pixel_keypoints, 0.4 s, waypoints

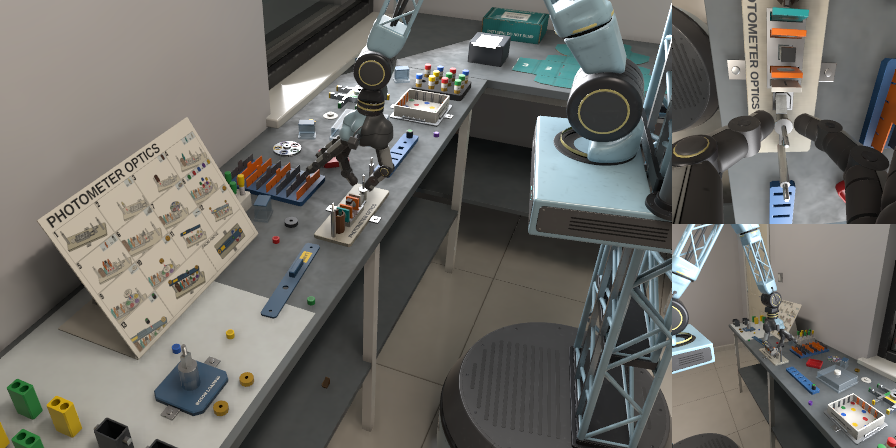R 60 -104 1557, -8 82 57, -90 -31 32, 18, tips 0 -22 175, 30 117 163, 0 20 178, -30 124 157. Base. Camera 888, -1 -82 -58

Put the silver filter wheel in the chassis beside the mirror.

R531325475533400476517393476t500500500i500506495m500500500r500501499 B500500500
